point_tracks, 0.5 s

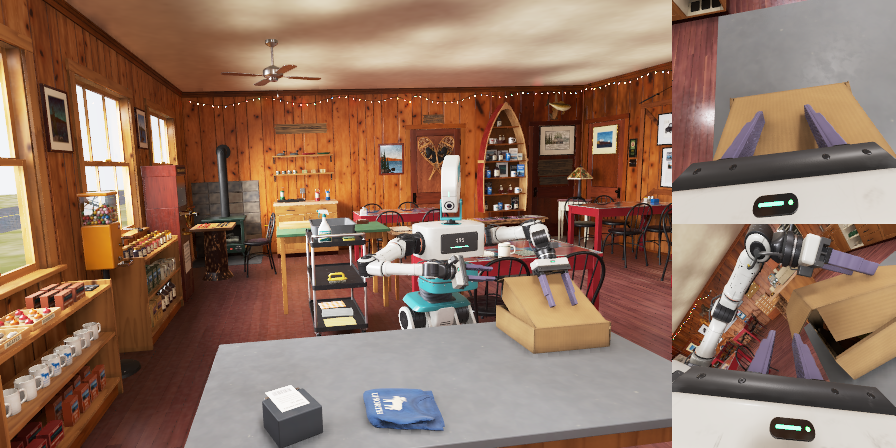R 626 203 1792, 98 8 20, 3 86 -50, 32. L 822 285 1597, 11 89 -44, -99 6 -13, 75. Base. Camera 672, -4 -99 -13
0: (461.9, 271.3, 1.768)
1: (487.7, 267.1, 1.805)
2: (490.4, 278.9, 1.778)
10: (551.1, 270.7, 1.650)
11: (549.8, 302.8, 1.590)
12: (574.0, 300.7, 1.603)
base: (0.000, 0.000, 0.000)

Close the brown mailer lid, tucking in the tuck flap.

0: (474.4, 262.7, 1.748)
1: (499.0, 266.5, 1.787)
2: (499.6, 271.1, 1.778)
10: (551.1, 270.8, 1.650)
11: (549.7, 302.9, 1.591)
12: (574.0, 300.8, 1.603)
